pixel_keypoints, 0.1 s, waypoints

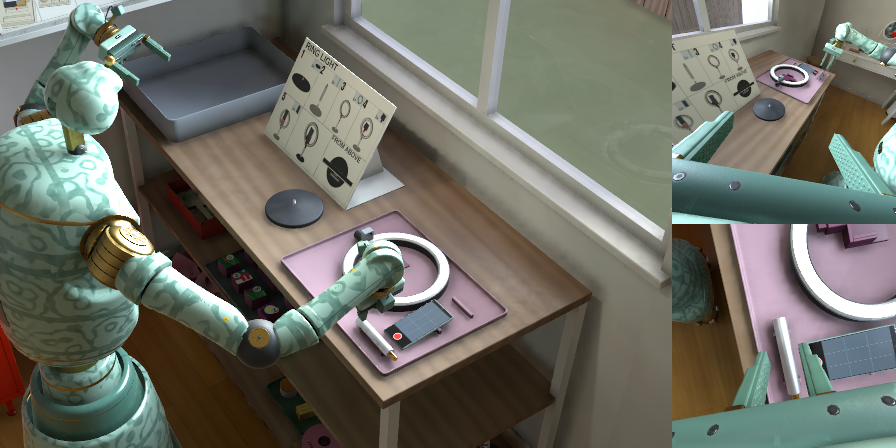R 74 184 2013, -8 51 86, 83 -44 34, 34. L -463 -389 2333, 80 59 -12, -53 59 -61, 110. Base. Camera 2328, 0 -77 -64

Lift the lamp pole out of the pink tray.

R541598505 L278225500 B500500500
